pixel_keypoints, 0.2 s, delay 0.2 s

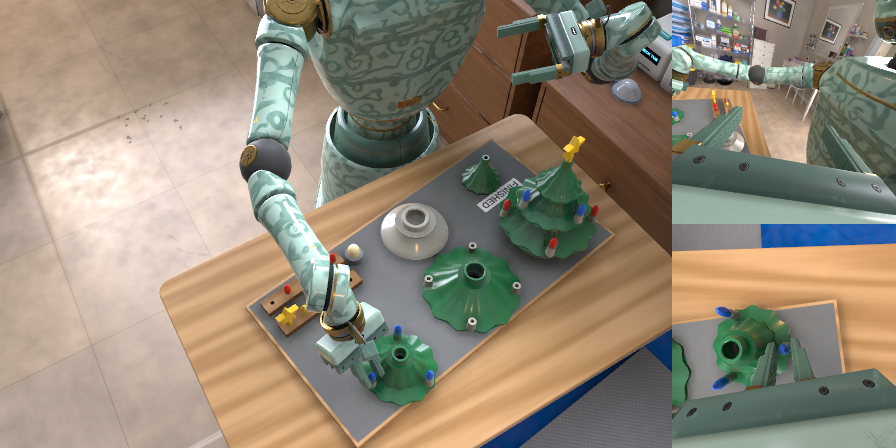R 59 256 1114, 35 76 55, -72 59 -36, 20. L 313 -303 1171, -98 17 13, -8 -83 54, 110. Base. Camera 1115, -5 -57 -82

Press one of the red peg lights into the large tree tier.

R509642485542701487522728485 L741225500 B500500500
